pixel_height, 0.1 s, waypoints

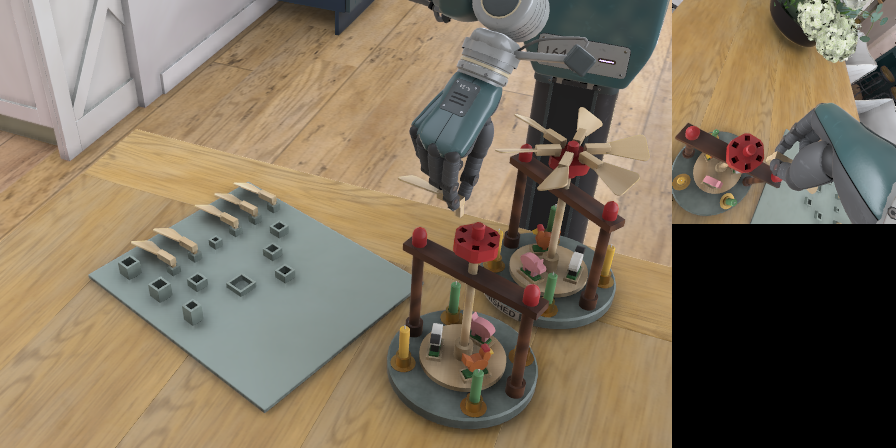R 142 587 802, 4 100 2, -68 4 -73, 0, tips 17 36 124, 17 57 126, 7 45 62, -10 43 56, -22 41 51. Base. Camera 869, 0 62 79, 100 0 0

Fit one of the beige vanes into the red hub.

R463205270500500500500t502514495i502484494m500500500r500500500l501499501 B500500500
